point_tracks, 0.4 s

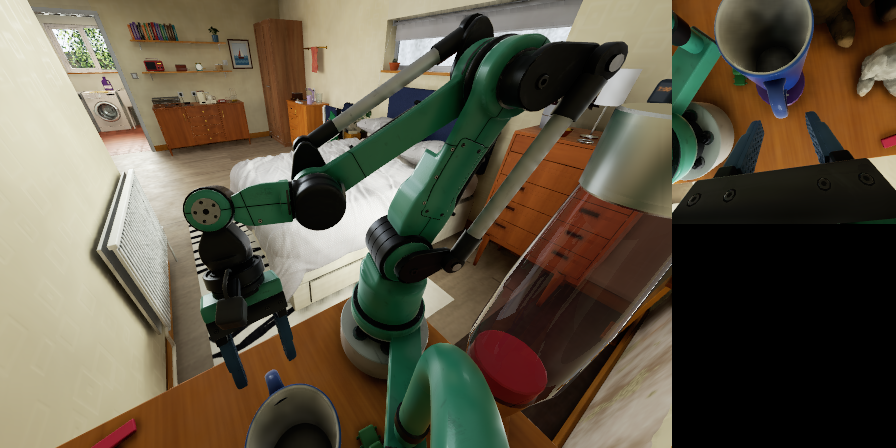R -81 155 274, 20 95 24, -85 29 -43, 46. Camera 405, 0 -83 -56
0: (231.5, 263.1, 0.244)
1: (290.9, 344.1, 0.288)
2: (233.9, 375.3, 0.259)

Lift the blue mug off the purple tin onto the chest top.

0: (243.7, 298.8, 0.247)
1: (300.8, 373.8, 0.290)
2: (245.4, 407.9, 0.262)
